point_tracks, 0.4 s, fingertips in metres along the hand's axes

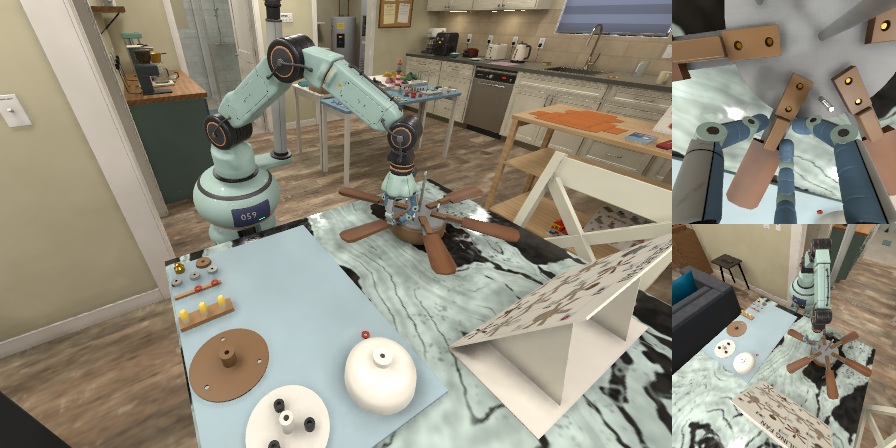R 175 -17 883, 1 82 57, 41 51 -75, 28, tips 0 -28 146, 17 10 144, -14 12 145. Base. Camera 574, 0 -82 -57
0: (398.7, 180.4, 0.815)
1: (389.9, 213.3, 0.901)
2: (399.0, 221.5, 0.865)
3 thumb: (0.000, -0.028, 0.146)
4 index: (0.017, 0.010, 0.144)
5 middle: (-0.014, 0.012, 0.145)
base: (0.000, 0.000, 0.000)

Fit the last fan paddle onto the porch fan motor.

0: (400.3, 179.3, 0.814)
1: (390.2, 211.8, 0.903)
2: (401.5, 221.0, 0.862)
3 thumb: (0.000, -0.025, 0.147)
4 index: (0.021, 0.012, 0.147)
5 middle: (-0.024, 0.013, 0.147)
